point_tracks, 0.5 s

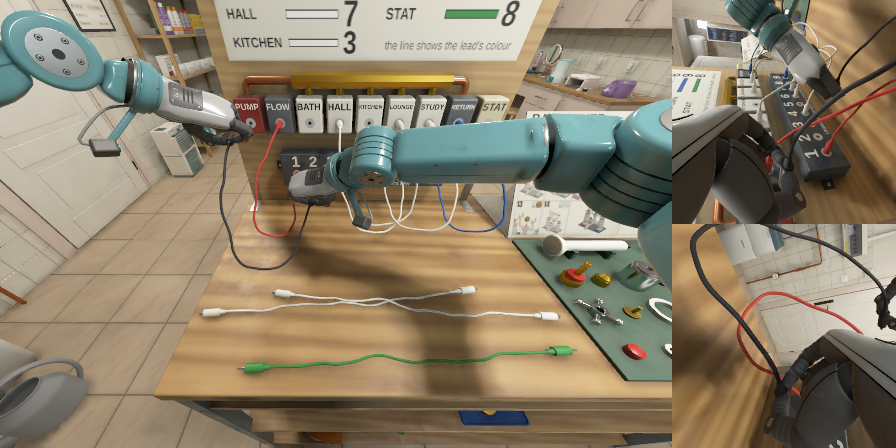R -56 -49 511, -4 25 97, -99 -17 1, 3, tips 17 34 107, 19 58 109, 7 45 63. L -201 -162 439, -1 11 99, -99 13 -3, 3, tips 19 -34 107, 18 -58 108, 7 -45 62. Base. Head 0 41. Camera 411, 0 -75 -66
0: (305.7, 178.0, 0.395)
1: (315.4, 202.4, 0.511)
2: (305.6, 200.7, 0.512)
3: (0.017, 0.034, 0.107)
4: (0.019, 0.058, 0.109)
5: (0.007, 0.045, 0.063)
10: (194.8, 100.2, 0.319)
11: (226.4, 141.0, 0.438)
12: (238.0, 139.6, 0.439)
13: (0.019, -0.034, 0.107)
14: (0.018, -0.058, 0.108)
15: (0.007, -0.045, 0.062)
base: (0.000, 0.000, 0.000)
head: (0.001, 0.722)

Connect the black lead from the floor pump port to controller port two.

0: (314.8, 165.7, 0.459)
1: (315.2, 183.0, 0.578)
2: (307.5, 181.8, 0.575)
3: (0.021, 0.056, 0.093)
4: (0.023, 0.038, 0.094)
10: (211.8, 93.2, 0.372)
11: (241.5, 130.8, 0.491)
12: (250.3, 130.1, 0.490)
13: (0.021, -0.055, 0.093)
14: (0.023, -0.038, 0.094)
15: (0.006, -0.045, 0.062)
